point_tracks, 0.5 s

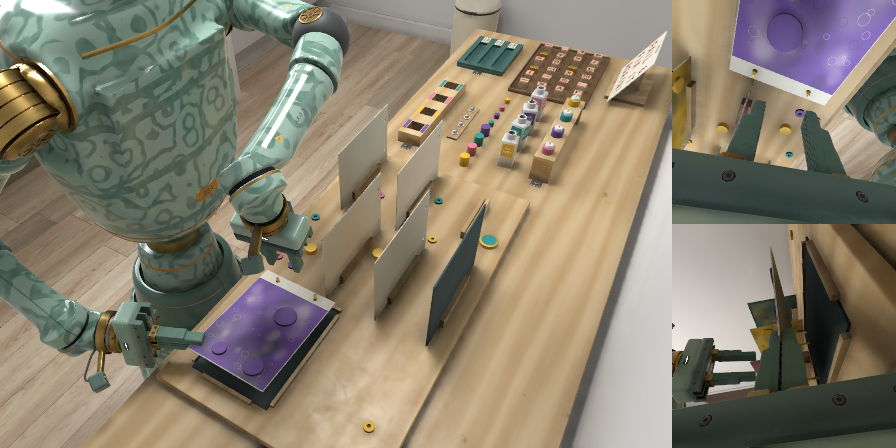R -224 188 893, 100 9 -5, -4 76 64, 0. L -84 60 908, 13 55 82, -92 -24 30, 37. Base. Camera 813, -3 -73 -69
0: (123.0, 332.6, 0.898)
1: (195.1, 335.7, 0.886)
2: (196.7, 343.6, 0.899)
10: (266.8, 218.5, 0.809)
11: (268.4, 255.0, 0.917)
12: (299.2, 264.0, 0.899)
base: (0.000, 0.000, 0.000)

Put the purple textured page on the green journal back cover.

0: (124.3, 332.1, 0.898)
1: (197.3, 339.4, 0.892)
2: (198.0, 346.7, 0.906)
10: (285.2, 202.1, 0.921)
11: (273.9, 244.2, 1.015)
12: (301.7, 237.7, 1.025)
